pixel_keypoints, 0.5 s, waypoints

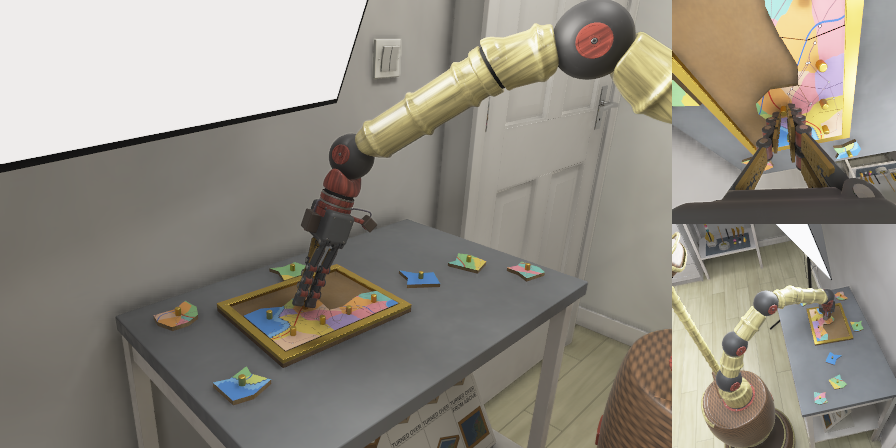R -61 135 1005, -32 93 20, 40 33 -86, 10. Base. Camera 529, 1 -94 -35

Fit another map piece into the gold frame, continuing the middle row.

R487519499464597506471612494 B499500500
